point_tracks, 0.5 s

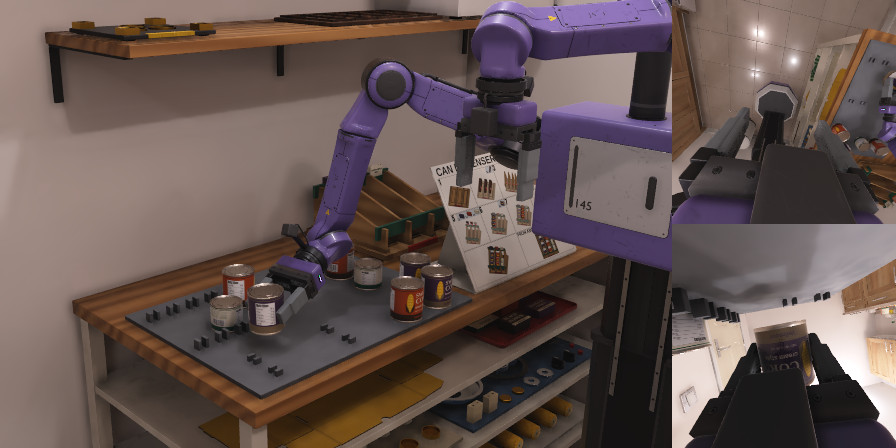R -128 160 1516, -55 60 -58, 80 19 -57, 67. L 228 -58 1170, -1 95 32, -70 -23 67, 94. Base. Camera 1599, 1 -95 -31
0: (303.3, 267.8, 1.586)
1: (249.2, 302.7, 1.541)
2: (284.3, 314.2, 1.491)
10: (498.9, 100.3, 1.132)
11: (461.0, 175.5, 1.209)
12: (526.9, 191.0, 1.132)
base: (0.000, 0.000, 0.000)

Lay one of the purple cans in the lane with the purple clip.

0: (319.9, 201.8, 1.645)
1: (277.4, 246.5, 1.621)
2: (307.3, 253.5, 1.575)
10: (500.2, 99.9, 1.132)
11: (462.1, 175.1, 1.208)
12: (528.1, 190.7, 1.132)
